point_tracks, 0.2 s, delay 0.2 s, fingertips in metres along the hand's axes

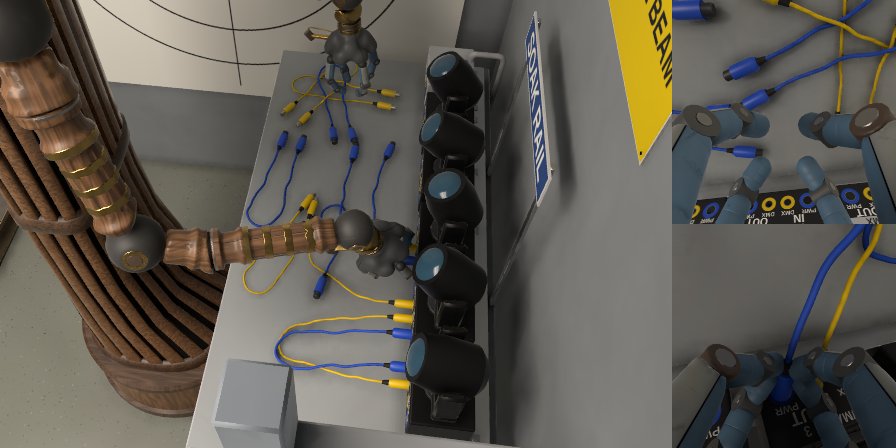R 145 83 1543, 39 25 89, 67 -74 -8, 11, tips 0 -12 177, 13 6 175, 6 19 175, -13 -10 172. L 46 -377 1758, 7 59 80, -48 -69 55, 43, tips 0 32 179, 31 0 178, 0 -31 178, -31 0 179. Base. Camera 1391, 2 -57 -82
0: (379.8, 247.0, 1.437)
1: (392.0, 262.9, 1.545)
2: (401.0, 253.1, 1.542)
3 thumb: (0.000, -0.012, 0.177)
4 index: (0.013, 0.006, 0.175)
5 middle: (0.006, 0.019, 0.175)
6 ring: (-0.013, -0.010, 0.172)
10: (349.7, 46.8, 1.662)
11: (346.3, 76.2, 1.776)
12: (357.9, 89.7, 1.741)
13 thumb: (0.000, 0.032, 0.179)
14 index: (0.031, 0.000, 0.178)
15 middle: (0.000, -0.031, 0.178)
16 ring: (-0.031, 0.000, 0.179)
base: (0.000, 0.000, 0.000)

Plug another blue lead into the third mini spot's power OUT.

0: (386.0, 248.5, 1.432)
1: (400.6, 262.7, 1.538)
2: (406.3, 256.4, 1.536)
3 thumb: (0.000, 0.018, 0.155)
4 index: (-0.025, 0.000, 0.143)
5 middle: (0.000, -0.018, 0.145)
6 ring: (0.015, 0.000, 0.148)
10: (350.0, 47.1, 1.662)
11: (346.6, 76.4, 1.776)
12: (358.1, 89.8, 1.741)
14 index: (0.032, 0.000, 0.179)
15 middle: (0.000, -0.032, 0.179)
16 ring: (-0.032, 0.000, 0.179)
